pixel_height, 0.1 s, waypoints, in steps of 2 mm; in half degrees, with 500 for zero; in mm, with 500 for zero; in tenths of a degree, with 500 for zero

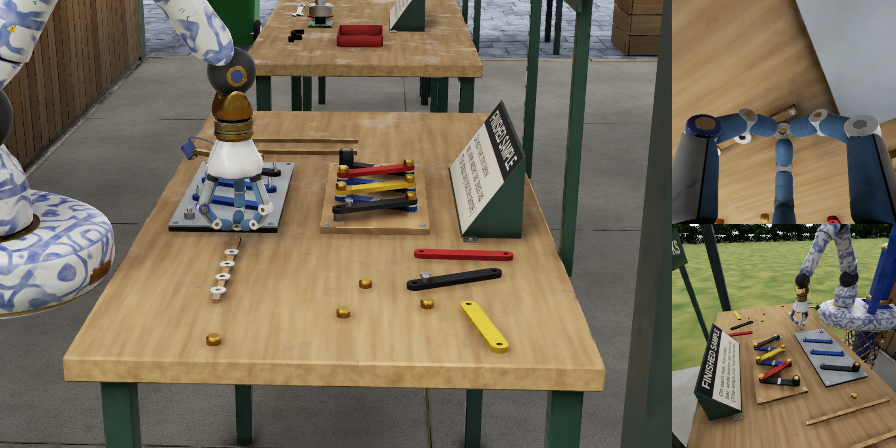R -157 602 1674, 0 100 0, 88 0 48, 16, tips 0 -16 132, 13 7 132, -14 8 132. Base. Camera 1491, 0 34 94, 100 0 0

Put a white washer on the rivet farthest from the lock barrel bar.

R244209455500500500485t500503499i496498497m504498498
